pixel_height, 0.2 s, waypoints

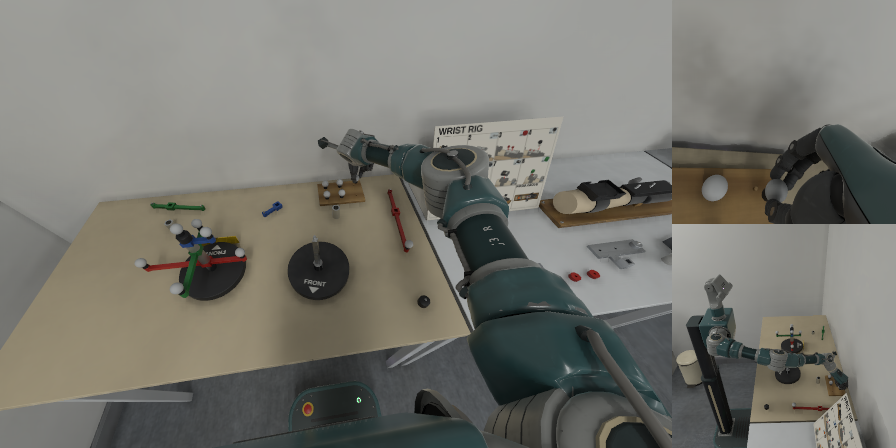R 75 563 658, 0 100 1, 40 -1 92, 17, tips 15 29 124, 24 62 126, 5 60 126, -10 41 57, -21 40 52. Base. Head -8 52. Camera 629, 0 79 61, 100 0 0

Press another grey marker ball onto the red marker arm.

R365180080500500500486t502521493i498490496m500489496r499500499l500500500 B500500500 E500500
